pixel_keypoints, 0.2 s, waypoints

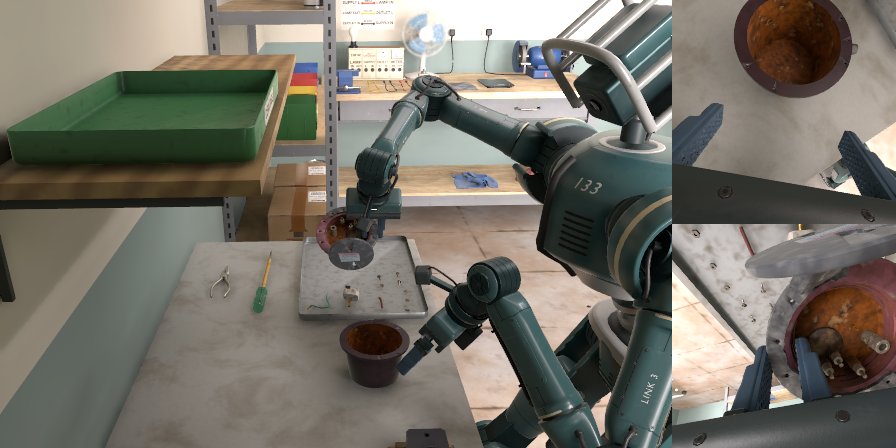R 79 16 1323, 2 60 80, -100 -2 4, 23. L 150 215 1043, -40 64 66, 64 -32 70, 110. Base. Camera 703, -1 -92 -39

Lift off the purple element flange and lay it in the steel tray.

R535457526536504528527504526 L620590489610639485568689483 B500500500
